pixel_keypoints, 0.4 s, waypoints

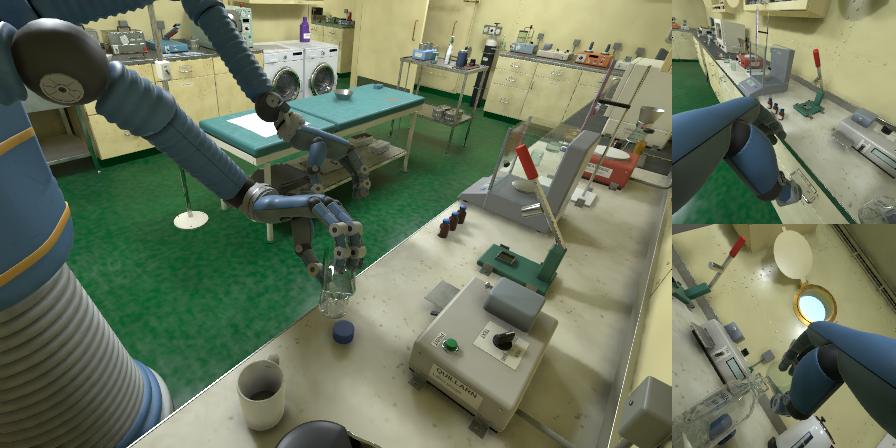R 6 90 744, 43 86 -26, 73 -50 -45, 56, tips 27 33 198, 37 113 200, 7 116 200, -22 107 194. L 18 -86 1019, 23 97 -4, -90 20 -40, 104, tips 26 -9 198, 37 -139 200, 7 -140 200, -22 -141 194. Camera 1541, 6 -83 -56

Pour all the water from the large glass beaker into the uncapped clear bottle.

R478489509492571494513550507t501527494i499483496m501488497r500500500 L496392500t501500500i500500500m500500500
